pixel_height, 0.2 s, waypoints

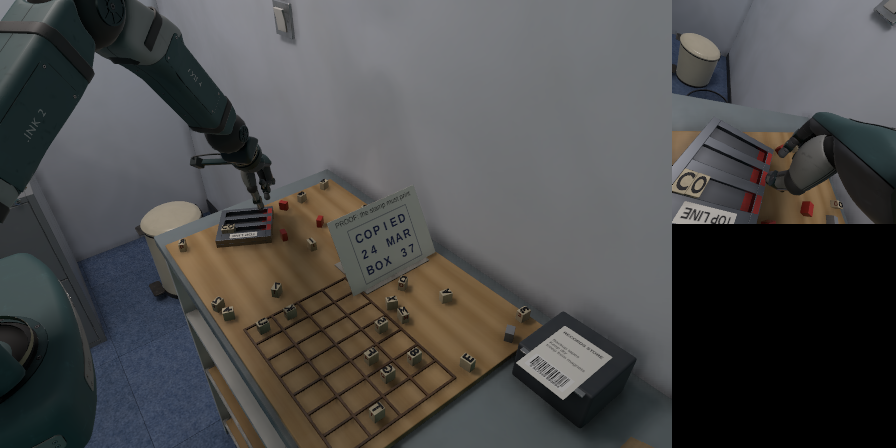R -200 576 918, 7 100 -6, 21 4 98, 15, tips 15 26 125, 15 68 126, 7 44 74. Base. Camera 655, -4 58 81, 100 6 0

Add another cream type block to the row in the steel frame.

R286192076503527513499t500500500i500500500m500500500 B500500500
